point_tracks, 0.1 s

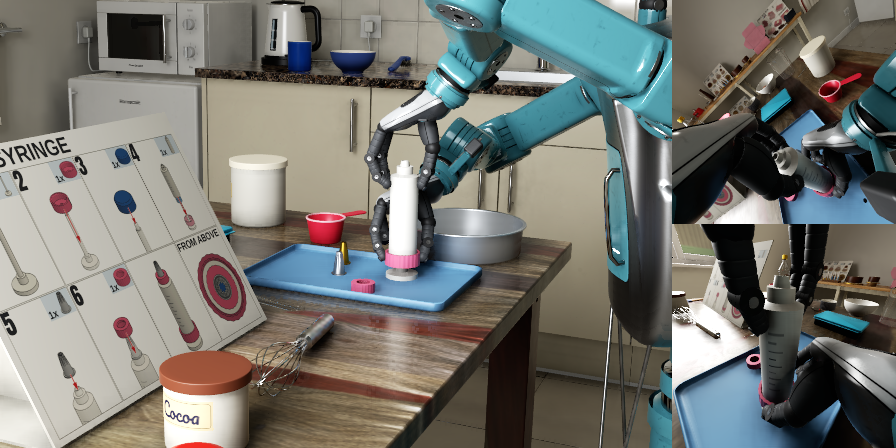R 98 43 1513, -2 91 -41, -100 -2 -1, 30, tips 15 15 124, 15 75 125, 6 45 63. L 101 -65 1482, -2 98 22, 95 8 -30, 35, tips 16 -22 124, 21 -73 125, 4 -71 124. Base. Camera 429, 1 -97 -23
0: (399.4, 180.2, 1.563)
1: (416.8, 252.2, 1.514)
2: (383.7, 251.5, 1.513)
3: (0.015, 0.015, 0.124)
4: (0.015, 0.075, 0.125)
5: (0.006, 0.045, 0.063)
10: (406.5, 96.7, 1.456)
11: (422.0, 180.0, 1.474)
12: (386.0, 177.4, 1.491)
13: (0.016, -0.022, 0.124)
14: (0.021, -0.073, 0.125)
15: (0.004, -0.071, 0.124)
base: (0.000, 0.000, 0.000)

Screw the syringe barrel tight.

0: (399.5, 182.0, 1.563)
1: (412.0, 254.0, 1.514)
2: (388.8, 253.6, 1.514)
3: (0.014, 0.043, 0.119)
4: (0.018, 0.049, 0.118)
10: (406.1, 96.8, 1.455)
11: (413.3, 180.8, 1.468)
12: (393.4, 176.9, 1.495)
13: (0.016, -0.037, 0.121)
14: (0.021, -0.062, 0.123)
15: (0.004, -0.069, 0.124)
